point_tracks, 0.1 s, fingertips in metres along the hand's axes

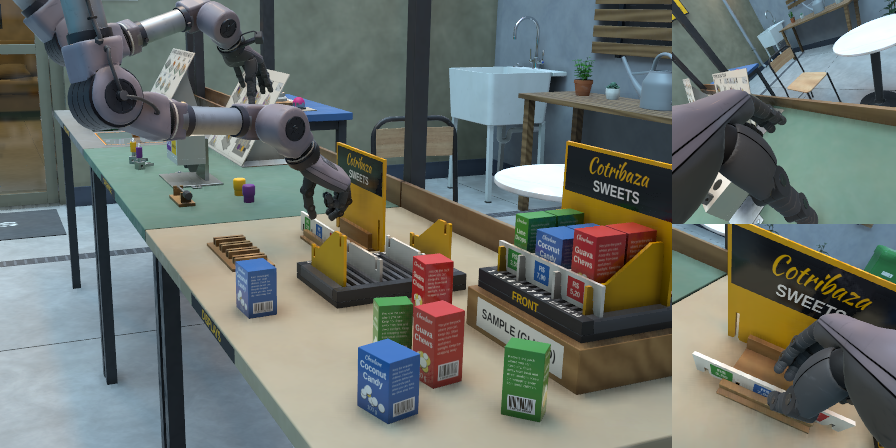R -27 -23 1650, -13 85 51, 92 -9 37, 21, tips 15 28 124, 22 65 125, 5 64 125, -11 40 66, -27 38 59. L -184 -309 2028, 19 91 37, -21 40 -89, 96, tips 15 12 123, 26 -105 124, 5 -106 125, -16 -106 122, -40 -102 103. Base. Camera 460, 1 -97 -25
0: (328.8, 155.9, 1.589)
1: (311.3, 211.9, 1.643)
2: (331.0, 210.2, 1.658)
3 thumb: (0.015, 0.028, 0.124)
4 index: (0.022, 0.065, 0.125)
5 middle: (0.005, 0.064, 0.125)
6 ring: (-0.011, 0.040, 0.066)
7 little: (-0.027, 0.038, 0.059)
10: (246.6, 44.0, 1.984)
11: (250.6, 100.4, 1.977)
12: (264.9, 87.3, 2.080)
13 thumb: (0.015, 0.012, 0.123)
14 index: (0.026, -0.105, 0.124)
15 middle: (0.005, -0.106, 0.125)
16 ring: (-0.016, -0.106, 0.122)
17 little: (-0.040, -0.102, 0.103)
base: (0.000, 0.000, 0.000)

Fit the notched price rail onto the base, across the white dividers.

0: (327.4, 164.2, 1.599)
1: (312.1, 219.3, 1.654)
2: (327.7, 217.9, 1.666)
3 thumb: (0.015, 0.033, 0.123)
4 index: (0.022, 0.063, 0.125)
5 middle: (0.005, 0.063, 0.125)
10: (246.6, 44.0, 1.984)
11: (250.5, 100.3, 1.977)
12: (265.0, 87.3, 2.080)
